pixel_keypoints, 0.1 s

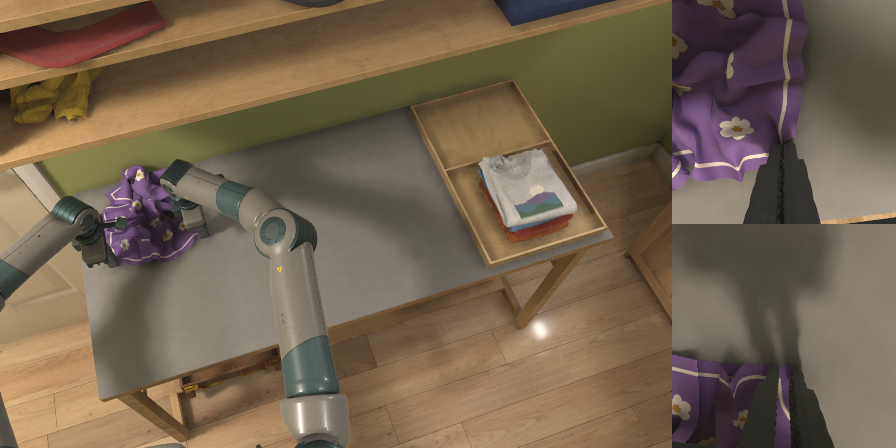R -355 18 1572, 0 47 88, 29 84 -45, 12. L -580 98 1530, -1 45 89, 29 86 -43, 2. Base. Camera 2191, -1 -49 -87

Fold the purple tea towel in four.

R356472498365496499367515497 L261526503279563502277548504
